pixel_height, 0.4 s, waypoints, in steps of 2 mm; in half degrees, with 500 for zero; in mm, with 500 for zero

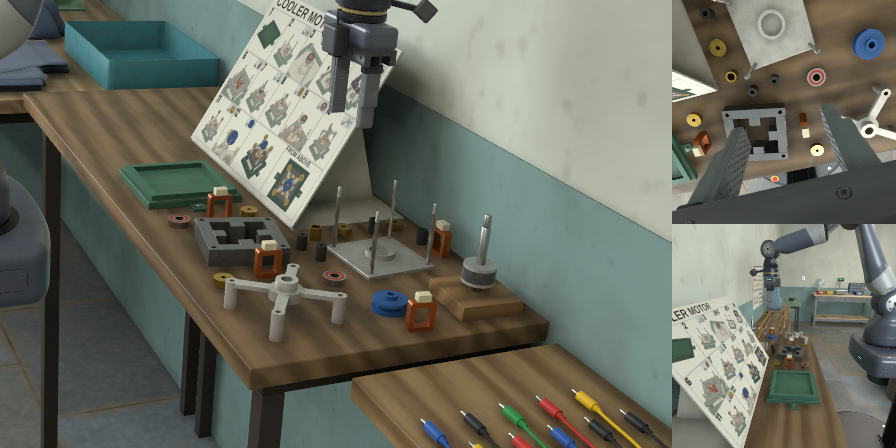R 61 402 1406, 0 100 0, 49 0 -87, 60. Camera 1442, 4 37 93, 99 -10 0

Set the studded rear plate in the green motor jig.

R388183467500495499500
